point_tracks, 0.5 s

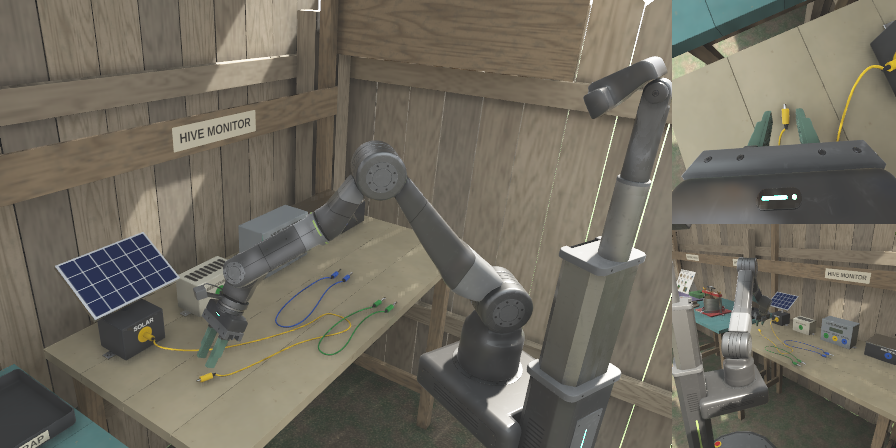R -292 303 1221, -43 90 6, -62 -34 71, 34. Base. Camera 841, 4 -92 -40
0: (228.1, 309.1, 1.214)
1: (211.6, 362.5, 1.202)
2: (201.1, 350.4, 1.240)
base: (0.000, 0.000, 0.000)

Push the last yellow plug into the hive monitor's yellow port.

0: (229.2, 324.5, 1.231)
1: (212.3, 377.1, 1.219)
2: (202.1, 364.6, 1.258)
